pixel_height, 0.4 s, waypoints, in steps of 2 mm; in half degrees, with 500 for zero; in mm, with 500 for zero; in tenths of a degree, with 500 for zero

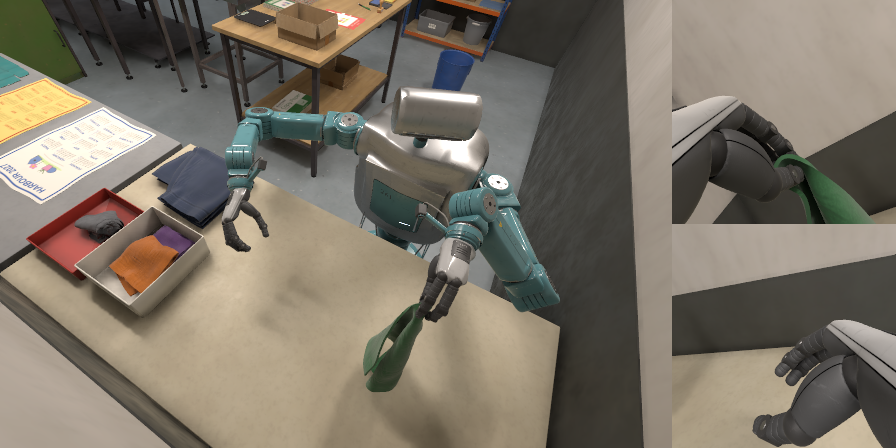R -159 674 463, 60 59 -54, -65 -4 -76, 46, tips 15 16 124, 21 77 126, 4 77 125. L 192 515 220, -37 75 -55, 19 64 75, 0, tips 17 -42 123, 21 -57 125, 4 -53 123. Base. Camera 1684, 6 79 61, 100 -7 0

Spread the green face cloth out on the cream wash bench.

R266237506488502484498t500500500i500499500m500499500 L402277601495511491500t500484493i499512496m500500499 B500500500
